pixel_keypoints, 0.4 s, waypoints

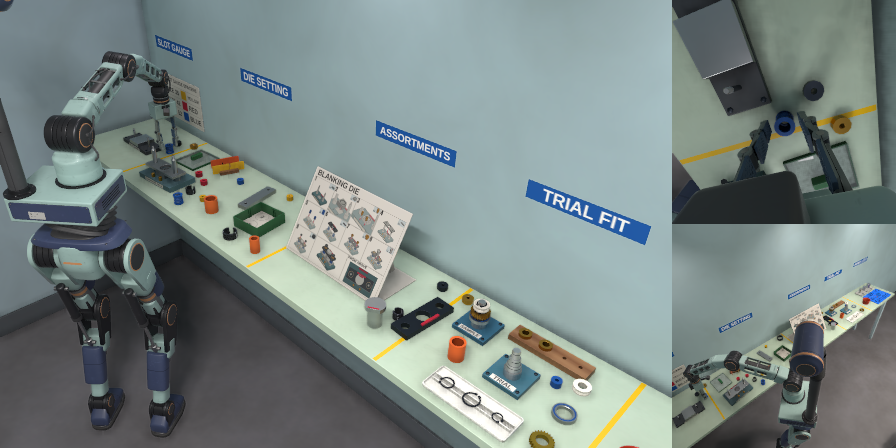R -705 -341 2498, -1 84 54, 76 -35 55, 49. Base. Camera 1089, 0 -85 -53

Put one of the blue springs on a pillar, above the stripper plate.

R329344504326387504341380504 B500500500
